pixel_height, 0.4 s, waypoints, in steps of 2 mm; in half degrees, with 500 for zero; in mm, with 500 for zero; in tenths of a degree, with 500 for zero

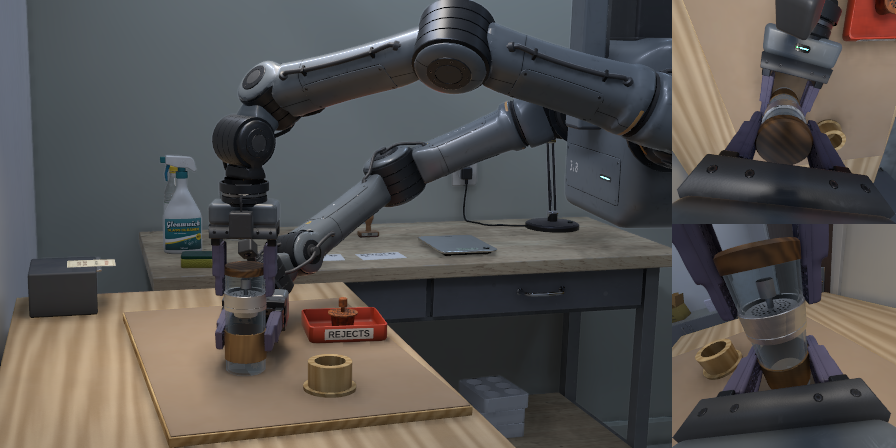R -126 431 1394, -9 17 -98, -100 0 9, 60. L -125 356 1400, 0 100 0, 100 0 -4, 60. Base. Camera 1544, 0 19 98, 100 -1 0

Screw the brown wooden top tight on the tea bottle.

R244337556500499500534 L244285594500499500534
